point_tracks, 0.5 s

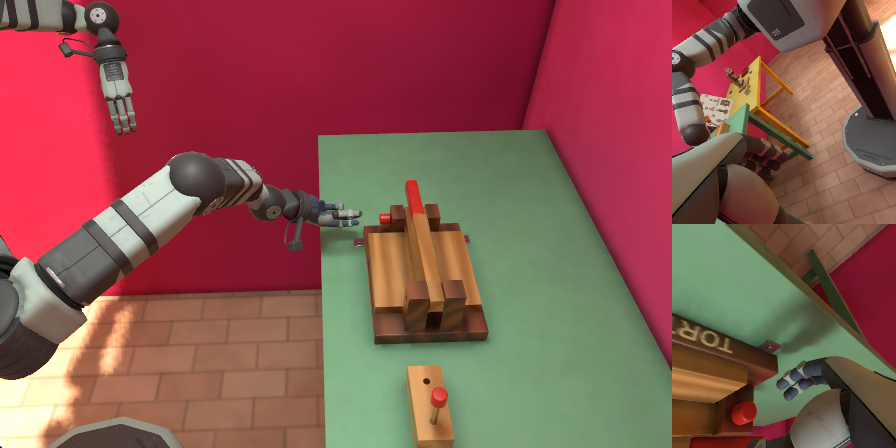R 40 -15 1176, 100 -1 5, -4 15 99, 52, tips 12 7 105, 20 73 105, 5 71 105, -8 34 56. L -464 -224 1207, -6 73 68, -39 -64 66, 73, tips 12 4 105, 18 -82 106, 3 -82 106, -11 -83 102. Base. Camera 892, -1 -72 -70
0: (296.4, 216.6, 1.171)
1: (355.5, 212.8, 1.141)
2: (352.8, 218.5, 1.212)
3: (0.012, 0.007, 0.105)
4: (0.020, 0.073, 0.105)
5: (0.005, 0.071, 0.105)
6: (-0.008, 0.034, 0.056)
10: (105.7, 66.3, 1.125)
11: (115.1, 107.1, 1.237)
12: (120.9, 129.7, 1.176)
13: (0.012, 0.004, 0.105)
14: (0.018, -0.082, 0.106)
15: (0.003, -0.082, 0.106)
16: (-0.011, -0.083, 0.102)
base: (0.000, 0.000, 0.000)

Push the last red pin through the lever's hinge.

0: (306.9, 198.9, 1.087)
1: (368.4, 219.5, 1.068)
2: (361.0, 220.1, 1.139)
4: (0.020, 0.072, 0.106)
5: (0.005, 0.072, 0.105)
6: (-0.008, 0.034, 0.055)
10: (105.9, 66.5, 1.125)
11: (115.3, 107.2, 1.237)
12: (121.1, 129.9, 1.175)
16: (-0.011, -0.082, 0.102)
